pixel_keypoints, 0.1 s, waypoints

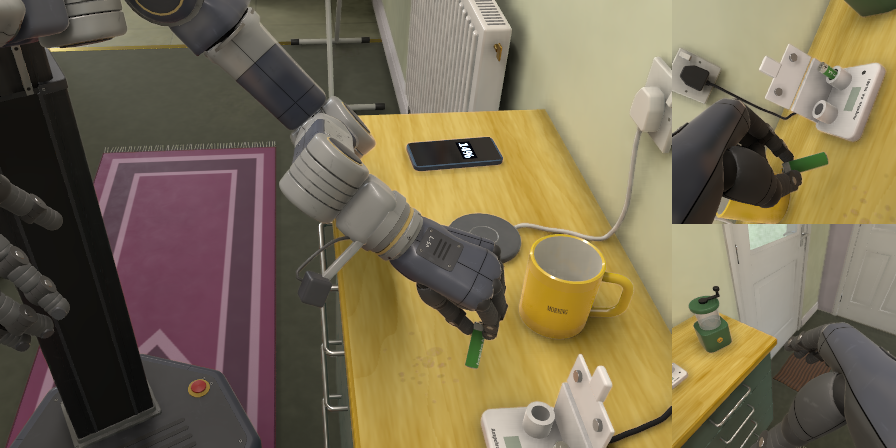R -209 26 510, 59 55 59, 31 52 -79, 96, tips 15 -12 123, 21 106 124, 4 106 125, -13 107 122, -28 104 102. L 152 111 759, 38 62 69, -80 -14 58, 2, tips 16 -34 125, 16 -58 126, 6 -44 66, -10 -42 59, -21 -41 53. Camera 660, 0 -77 -64

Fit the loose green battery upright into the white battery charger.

R099402500213490500211625500 L612614443653677453667686453t501493498i501508498m500500500r500500500l500500500
